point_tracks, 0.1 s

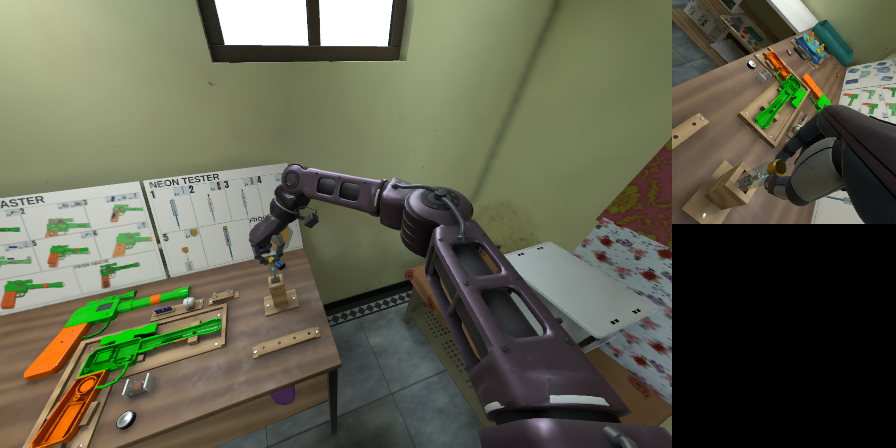R -152 83 527, 1 79 61, -92 25 -30, 6, tips 12 26 104, 13 53 105, 6 36 62, -8 34 55, -18 33 50. Base. Camera 560, 0 -80 -61
0: (258.9, 217.0, 0.454)
1: (275.7, 256.7, 0.531)
2: (264.6, 259.9, 0.523)
3: (0.012, 0.026, 0.104)
4: (0.013, 0.053, 0.105)
5: (0.006, 0.036, 0.062)
6: (-0.008, 0.034, 0.055)
7: (-0.018, 0.033, 0.050)
base: (0.000, 0.000, 0.000)

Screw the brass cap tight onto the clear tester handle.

0: (259.3, 217.5, 0.453)
1: (274.9, 258.8, 0.526)
2: (266.4, 258.8, 0.526)
3: (0.014, 0.033, 0.102)
4: (0.014, 0.044, 0.103)
5: (0.006, 0.036, 0.061)
7: (-0.018, 0.033, 0.049)
